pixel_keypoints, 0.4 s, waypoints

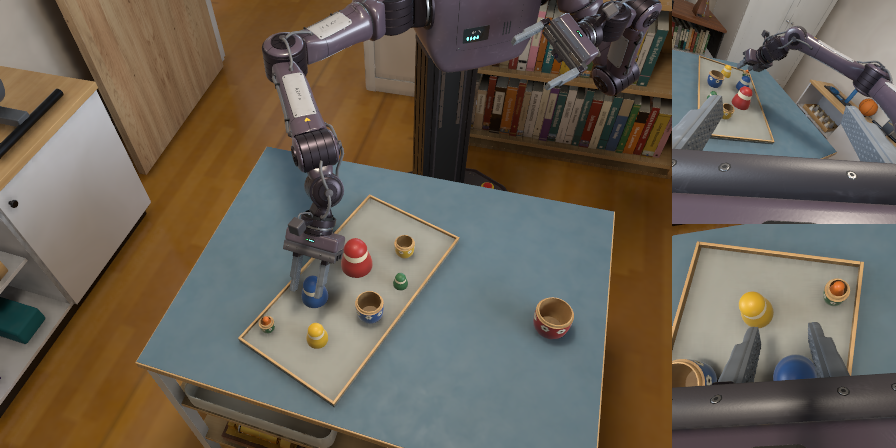R -59 130 1172, -17 96 24, -92 -24 31, 43. L 413 -338 1207, -86 47 -21, -51 -83 21, 110. Base. Camera 1071, -8 -64 -76

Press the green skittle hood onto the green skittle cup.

R543470535551559526521553521 L740222500678221500714293500 B500500500
